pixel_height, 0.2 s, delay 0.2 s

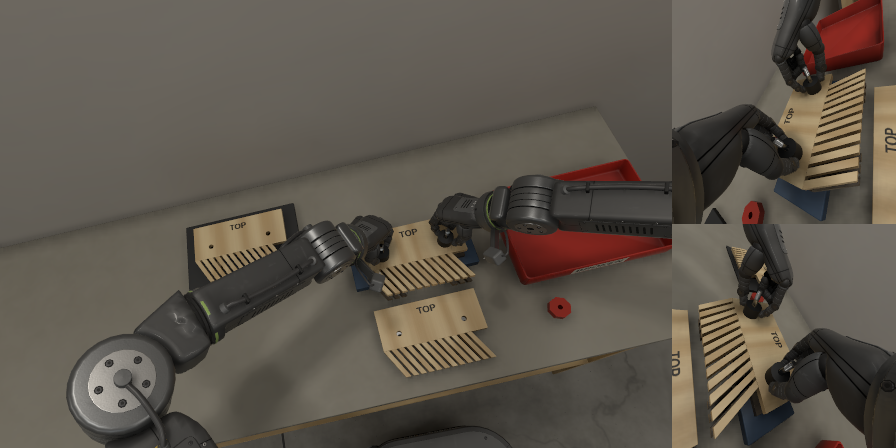R 118 735 316, -8 99 -9, -79 0 61, 12, tips 12 22 104, 13 57 105, 5 36 57, -8 34 51, -18 33 47. L -2 736 291, 10 99 -6, -53 0 -85, 12, tips 12 -22 104, 14 -57 105, 5 -37 55, -8 -34 49, -18 -34 44. Base. Camera 814, -10 90 43, 99 11 0

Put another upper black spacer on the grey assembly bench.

R446234087500500500488t502515496i501488496m500501496r500501496l500501497 L380250086500500500488t502487497i501513497m500499498r500499499l500500499 B500500500
